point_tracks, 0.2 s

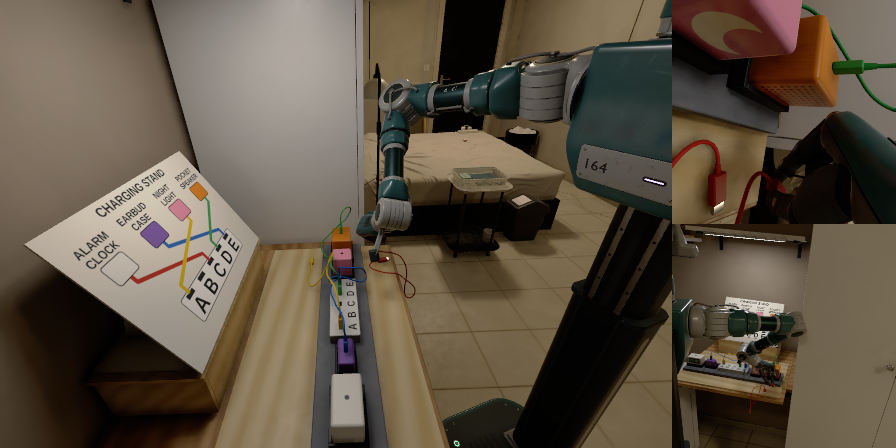R 127 51 903, 44 42 80, -81 -20 55, 1, tips 14 35 124, 17 56 127, 7 45 63, -10 43 56, -22 42 51. Base. Camera 556, -5 -87 -49
0: (362.4, 223.4, 0.808)
1: (380.2, 240.8, 0.898)
2: (374.0, 239.2, 0.909)
3: (0.014, 0.035, 0.124)
4: (0.017, 0.056, 0.127)
5: (0.007, 0.045, 0.063)
6: (-0.010, 0.043, 0.056)
7: (-0.022, 0.042, 0.051)
base: (0.000, 0.000, 0.000)

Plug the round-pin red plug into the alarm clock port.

0: (358.2, 213.5, 0.777)
1: (382.5, 237.1, 0.847)
2: (376.9, 235.9, 0.861)
3: (0.019, 0.045, 0.122)
4: (0.018, 0.045, 0.123)
5: (0.007, 0.045, 0.062)
